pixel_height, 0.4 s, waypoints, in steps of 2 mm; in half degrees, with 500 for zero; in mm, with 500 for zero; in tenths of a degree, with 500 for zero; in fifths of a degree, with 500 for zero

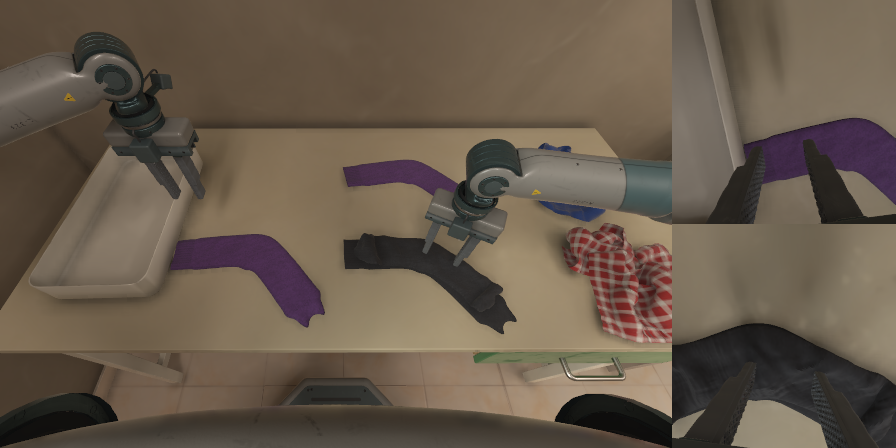R 240 578 323, 0 100 -1, 88 -1 -47, 59. L -313 468 409, 0 100 0, 100 0 0, 41. Base. Head 0 55. Camera 1423, 0 82 57, 100 0 0

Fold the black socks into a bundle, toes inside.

R439256412500500500500 L151183478500500501500 B499500500 E501500
